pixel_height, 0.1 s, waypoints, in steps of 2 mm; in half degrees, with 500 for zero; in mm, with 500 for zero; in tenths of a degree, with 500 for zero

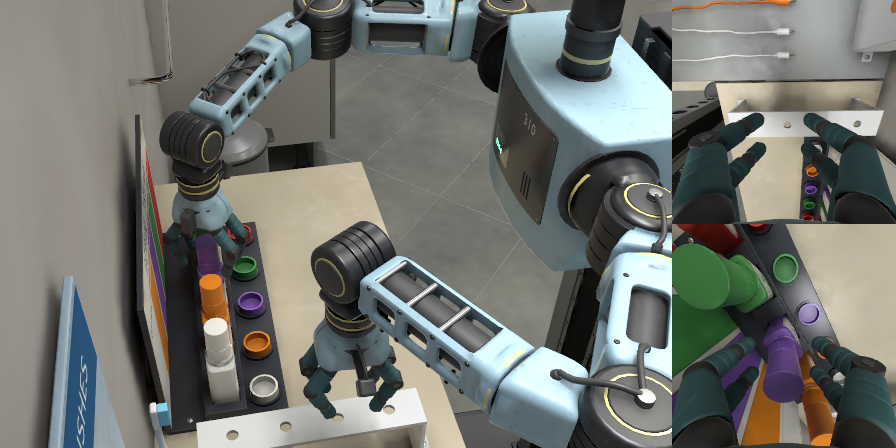R -196 851 897, 0 100 0, 95 0 -32, 58, tips 19 -37 131, 19 37 131, -19 37 131, -19 -37 131. L 18 789 590, -1 100 0, -99 -1 -17, 40, tips 19 28 131, 19 -28 131, -19 -28 131, -19 28 131. Base. Camera 1789, 0 66 75, 100 0 0

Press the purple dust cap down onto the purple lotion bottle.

R209260463500499500501t500500500i500501500r500500500 L349392500500500499499t499500500i500500500m500500500r500500500 B500500500
